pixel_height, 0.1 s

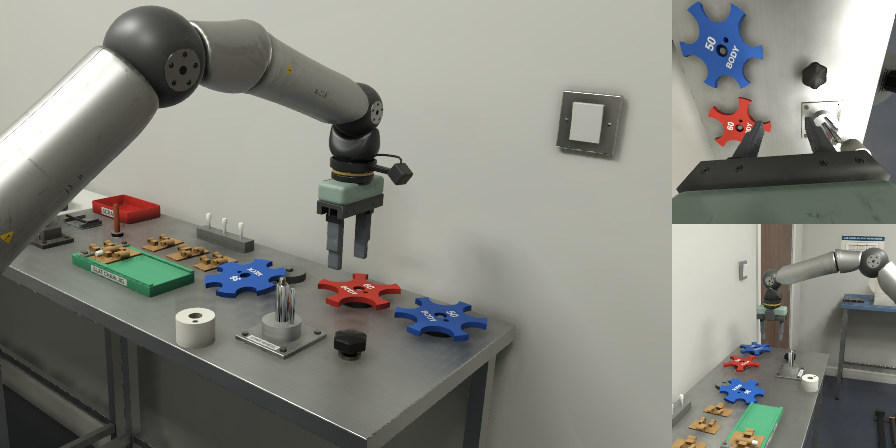R 33 340 973, -1 100 0, -59 -1 -81, 58. Base. Camera 465, 1 29 96, 100 -4 0

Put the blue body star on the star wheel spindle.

R375261112500479499500 B500500500
